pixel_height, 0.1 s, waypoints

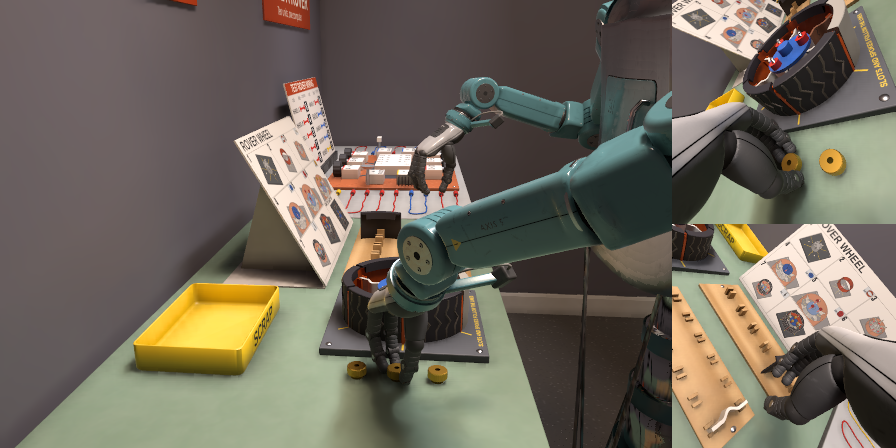R 206 278 1246, 0 100 0, -98 0 -21, 24, tips 15 27 124, 24 66 125, 6 66 125. L 69 381 668, 0 100 0, 45 0 -89, 21, tips 15 -28 124, 24 -65 125, 6 -64 126. Base. Camera 387, -1 27 96, 100 2 0

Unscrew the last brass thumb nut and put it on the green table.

R433187108500500500501t500500500i500500500m500500500 L396366006500500500503t500502500i500498500m500498500 B500500500
